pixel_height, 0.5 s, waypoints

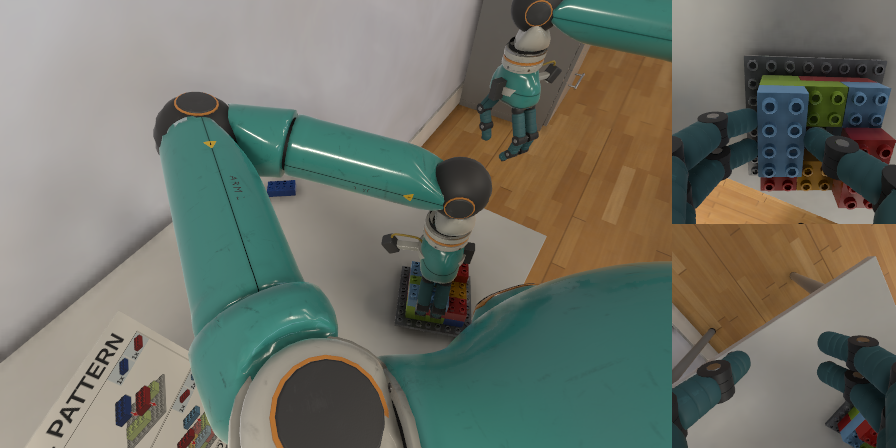R 278 479 557, 2 100 -6, 40 -7 -91, 45, tips 0 -32 145, 12 31 147, -12 31 147. L 123 563 294, -1 100 -5, 23 5 97, 30, tips 0 22 143, 12 -25 146, -12 -25 146. Base. Camera 640, -4 79 62, 100 5 0

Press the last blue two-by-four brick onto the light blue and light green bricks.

R497141161t500500500i500499500m500500500 L396253107501501500514t500509502i500495500m500495500 B500500500
